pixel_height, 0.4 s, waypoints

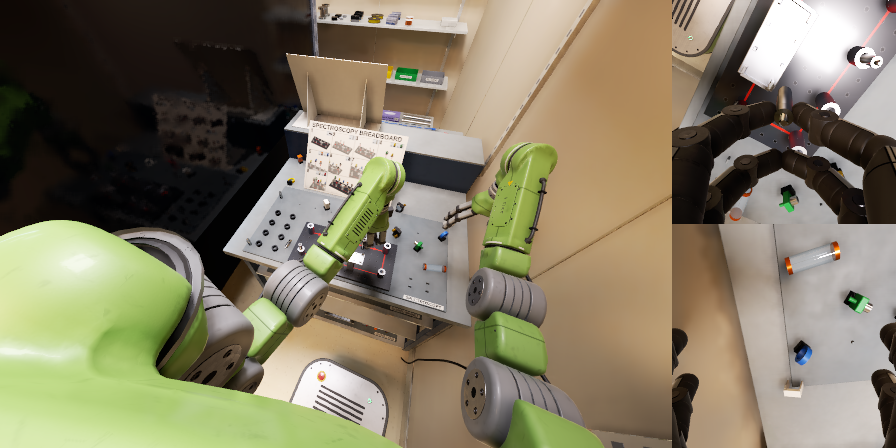R 418 560 407, 0 100 1, -92 0 39, 126, tips 18 -74 147, 18 74 147, -18 74 147, -18 -74 147. L 106 587 390, 0 100 0, -21 0 98, 7, tips 18 11 146, 18 -12 146, -18 -7 144, -18 5 144. Base. Camera 761, 0 79 61, 100 0 0

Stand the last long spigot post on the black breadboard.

R471228201t500500500i500500500m500500500r500500500 L389259130498501499493t500489495i500516493m500508496r500492496 B500500500
